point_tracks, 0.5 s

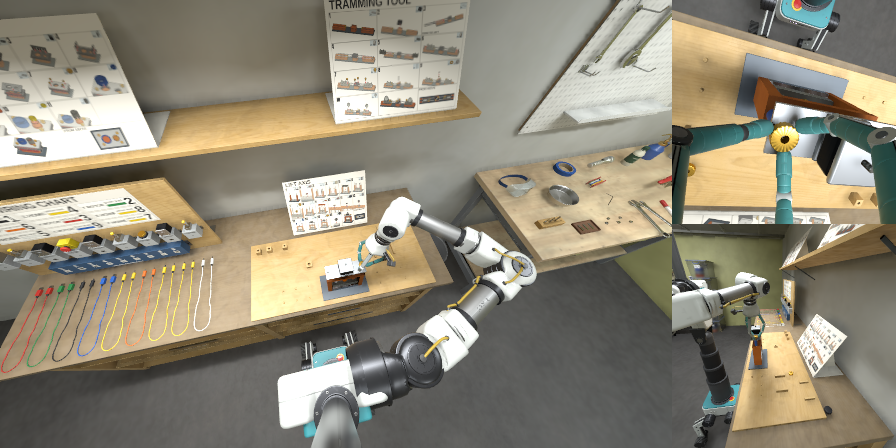R 108 162 905, -23 56 80, -97 -18 -15, 25, tips 0 -18 199, 17 9 200, -17 10 200. Base. Camera 1078, -1 -54 -84
0: (372.5, 249.1, 0.810)
1: (367.1, 263.9, 0.909)
2: (356.5, 262.2, 0.902)
3: (0.000, -0.018, 0.199)
4: (0.017, 0.009, 0.200)
5: (-0.017, 0.010, 0.200)
base: (0.000, 0.000, 0.000)

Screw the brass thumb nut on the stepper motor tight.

0: (372.7, 248.7, 0.807)
1: (364.2, 258.0, 0.918)
2: (359.0, 267.6, 0.887)
3: (0.000, -0.021, 0.199)
4: (0.020, 0.010, 0.200)
5: (-0.019, 0.011, 0.200)
